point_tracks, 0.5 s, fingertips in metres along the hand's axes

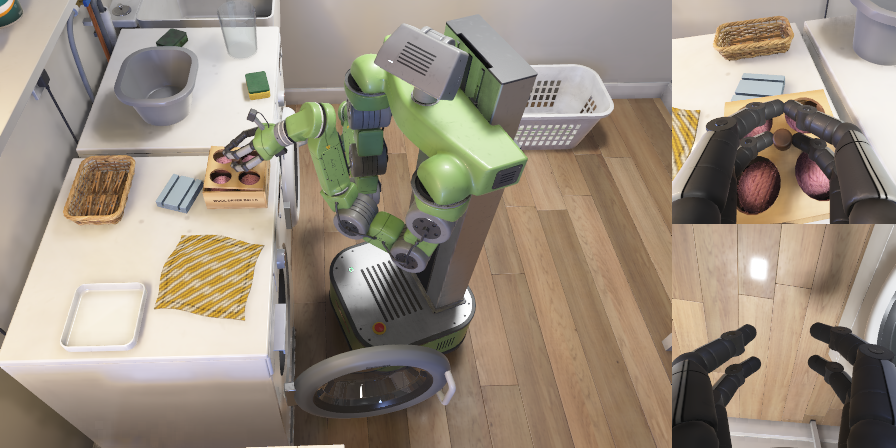R 52 -240 2057, -1 58 81, -98 16 -12, 50, tips 18 -33 146, 18 33 147, -18 33 147, -18 -33 146. L -257 -172 1332, -85 25 47, 14 -74 66, 0, tips 18 6 146, 18 -7 146, -18 -17 147, -18 16 146. Base. Camera 1914, 0 -61 -79
0: (349.5, 138.5, 1.959)
1: (357.5, 159.4, 2.061)
2: (339.6, 161.9, 2.052)
3 thumb: (0.018, -0.033, 0.146)
4 index: (0.018, 0.033, 0.147)
5 middle: (-0.018, 0.033, 0.147)
6 ring: (-0.018, -0.033, 0.146)
10: (270.2, 138.3, 1.276)
11: (233.1, 151.3, 1.338)
12: (231.0, 156.5, 1.325)
13 thumb: (0.018, 0.006, 0.146)
14 index: (0.018, -0.007, 0.146)
15 middle: (-0.018, -0.017, 0.147)
16 ring: (-0.018, 0.016, 0.146)
base: (0.000, 0.000, 0.000)

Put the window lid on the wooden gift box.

0: (349.5, 138.4, 1.959)
1: (357.5, 159.4, 2.061)
2: (339.6, 161.9, 2.052)
3 thumb: (0.018, -0.034, 0.146)
6 ring: (-0.018, -0.034, 0.147)
10: (268.5, 142.3, 1.280)
11: (233.8, 155.3, 1.349)
12: (231.7, 160.9, 1.336)
13 thumb: (0.018, 0.004, 0.145)
14 index: (0.018, -0.003, 0.144)
15 middle: (-0.018, -0.011, 0.145)
16 ring: (-0.018, 0.013, 0.145)
